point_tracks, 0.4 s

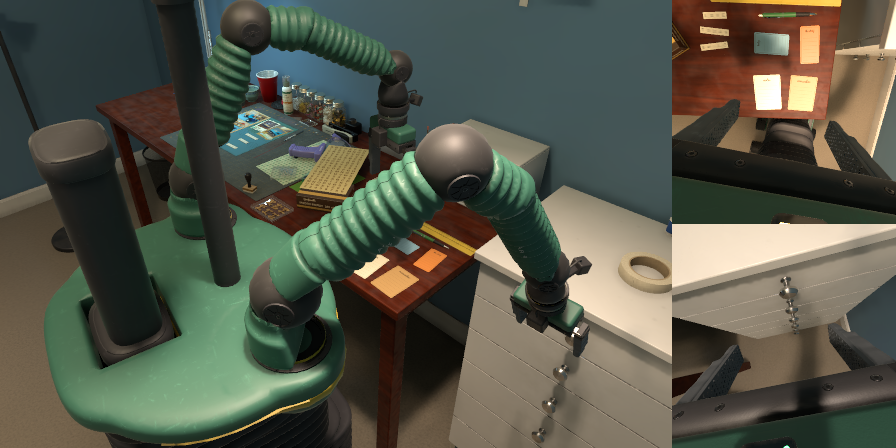R 421 214 1021, 34 55 76, 68 42 -60, 110. L 126 -105 1204, 2 81 58, 52 49 -70, 110. Base. Camera 887, -2 -81 -58
0: (546.7, 305.2, 0.929)
1: (518.9, 314.0, 1.060)
2: (580.0, 349.8, 0.982)
10: (391.0, 131.0, 1.134)
11: (406.2, 190.5, 1.159)
12: (372.8, 166.7, 1.250)
base: (0.000, 0.000, 0.000)

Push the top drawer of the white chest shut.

done
